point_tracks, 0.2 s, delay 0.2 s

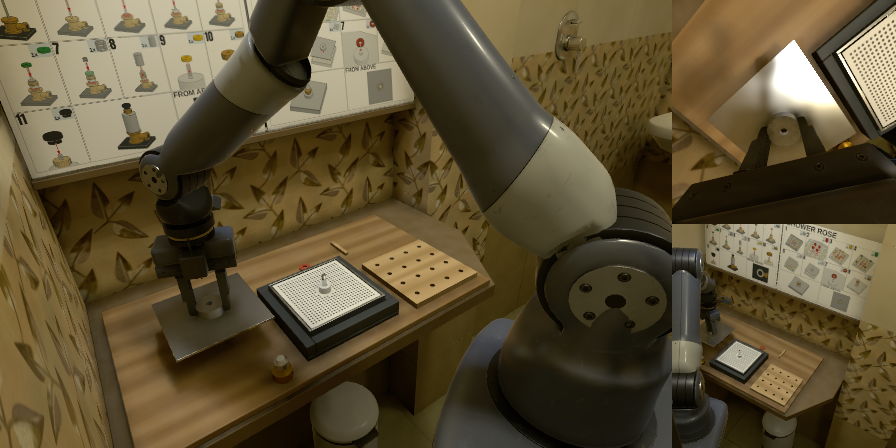R -200 125 647, 5 88 47, 98 -14 16, 40. Base. Camera 492, -5 -88 -47
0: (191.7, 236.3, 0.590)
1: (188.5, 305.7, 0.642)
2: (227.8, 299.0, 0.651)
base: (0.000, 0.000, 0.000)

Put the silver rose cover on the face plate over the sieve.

0: (251.4, 208.1, 0.607)
1: (246.9, 277.6, 0.659)
2: (278.3, 272.4, 0.667)
